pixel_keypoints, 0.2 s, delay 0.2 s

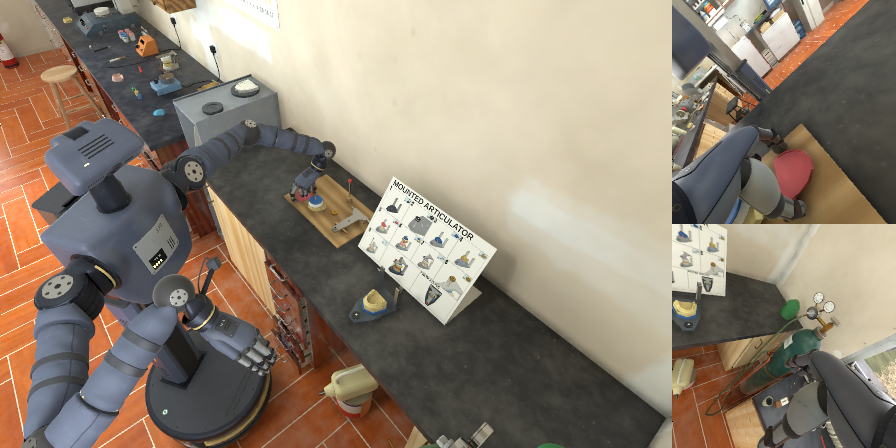R -194 276 850, 1 69 73, 95 21 -21, 96, tips 15 -12 123, 21 106 124, 4 106 125, -13 107 122, -28 104 102. L -133 -123 1631, 0 69 72, 85 -38 37, 77, tips 15 0 124, 24 -93 126, 7 -93 125, -10 -40 66, -21 -39 59. Base. Camera 1973, -1 -69 -73

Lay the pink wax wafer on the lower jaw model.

R400645500t500500500 L466421501477450499458461502t500495500i500504500m500505500r500500500l500500499
